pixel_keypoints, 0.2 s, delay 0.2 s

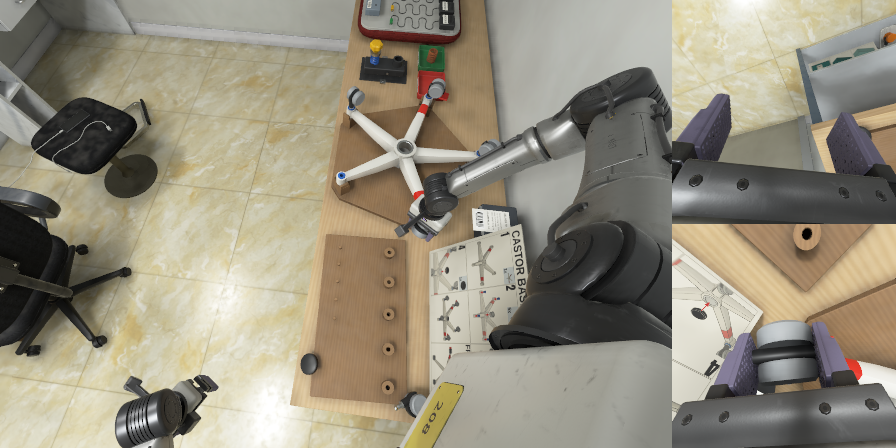R 244 12 873, 1 48 87, -72 -61 34, 51. L -317 399 682, 0 41 91, 62 -72 32, 94. Base. Head -52 66. Camera 953, 0 -41 -91

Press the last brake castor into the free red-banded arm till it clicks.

R626438509617488509598470499 B500500500
